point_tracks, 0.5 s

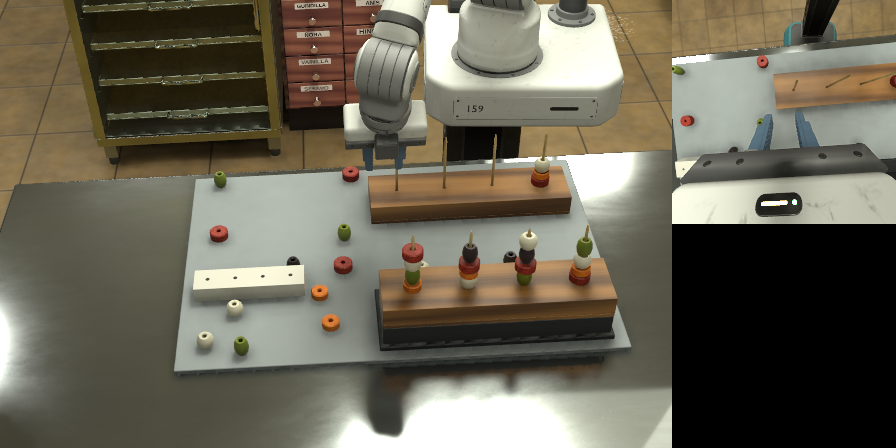R 69 -92 1453, 3 45 89, 100 -5 0, 32. Camera 1930, -4 -76 -65
0: (384.0, 114.3, 1.346)
1: (364.9, 160.5, 1.453)
2: (400.4, 158.6, 1.453)

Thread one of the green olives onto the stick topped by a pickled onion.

0: (344.1, 166.6, 1.386)
1: (327.9, 208.2, 1.493)
2: (362.5, 206.4, 1.493)
